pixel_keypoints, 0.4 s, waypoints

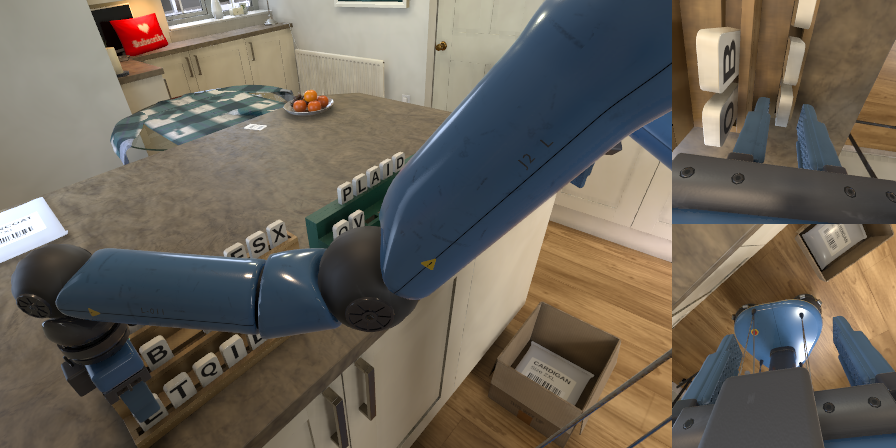R 466 -81 801, 6 79 61, 95 -24 22, 94. L -267 240 521, 9 81 57, 69 37 -62, 30. Base. Camera 549, -8 -81 -57

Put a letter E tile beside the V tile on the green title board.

L275694528313780543309765507 B500500500
